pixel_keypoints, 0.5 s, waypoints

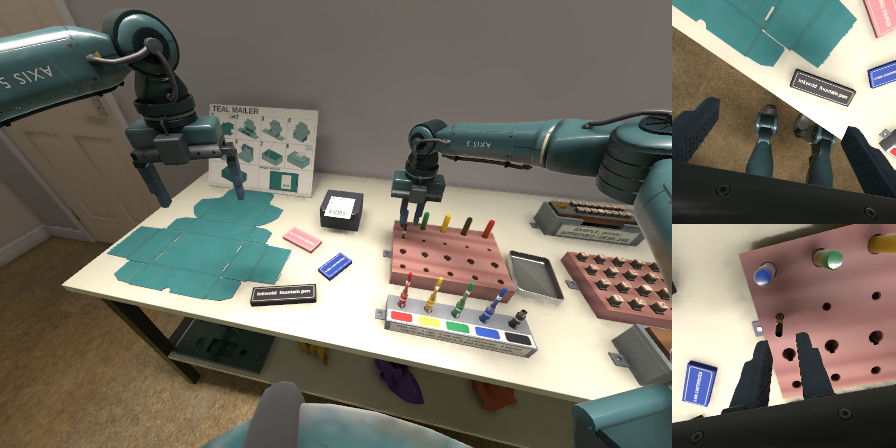R 186 -13 633, 0 77 64, 98 13 -16, 23. L -226 -49 423, 0 77 64, 98 -12 14, 110. Base. Camera 513, 0 -77 -64

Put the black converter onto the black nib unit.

R576453563559508556575512557 L338347499 B500500500
